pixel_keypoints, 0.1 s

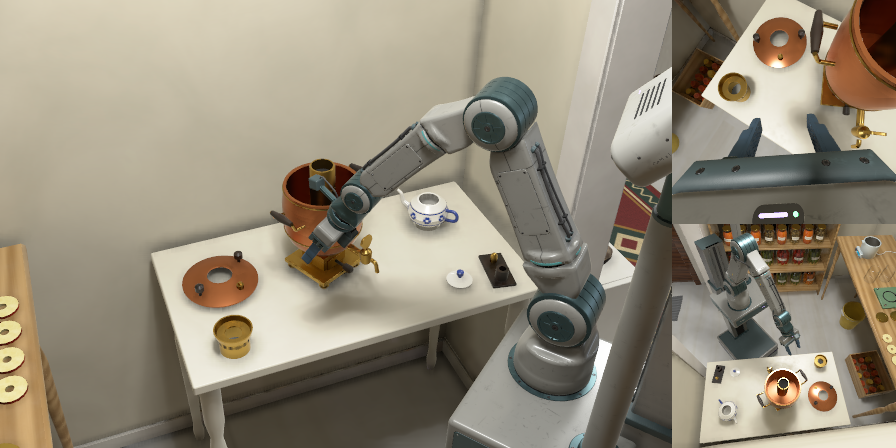R -40 52 1721, -42 51 75, 54 -52 66, 60. Base. Camera 1356, 0 -78 -62

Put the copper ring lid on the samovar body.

R504491500470550500491520500 B535502556
